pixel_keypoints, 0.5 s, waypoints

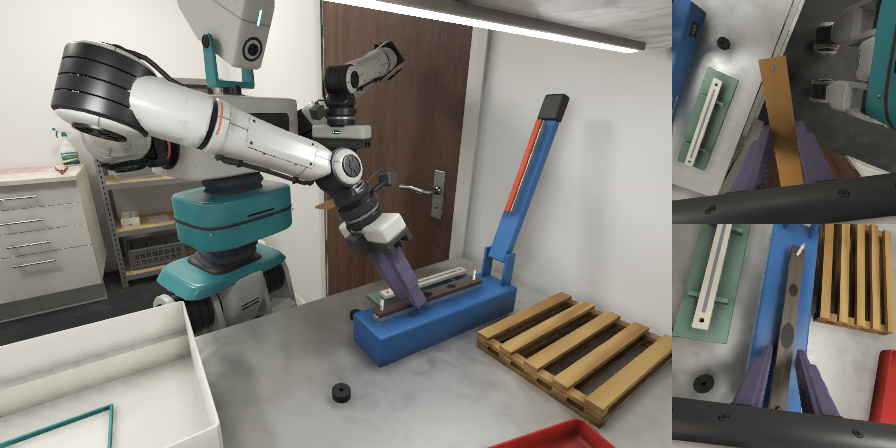R 131 129 599, 50 82 29, 46 3 -89, 32. L 13 -64 808, 1 95 31, -88 -14 44, 31. Base. Camera 398, -1 -95 -31

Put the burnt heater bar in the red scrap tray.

R541520496566599483579604511 L504382500497457498512460502 B500500500
